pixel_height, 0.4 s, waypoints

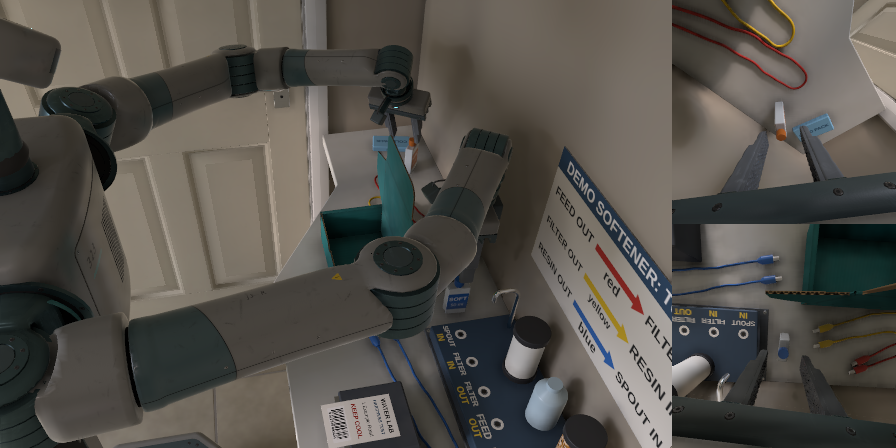R 234 846 789, 0 100 0, -10 0 100, 50. L 161 847 1214, 19 90 40, -91 1 41, 50. Base. Camera 978, 0 68 73, 100 0 0

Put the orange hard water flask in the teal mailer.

R461263133 L408134125504503500500 B500500500
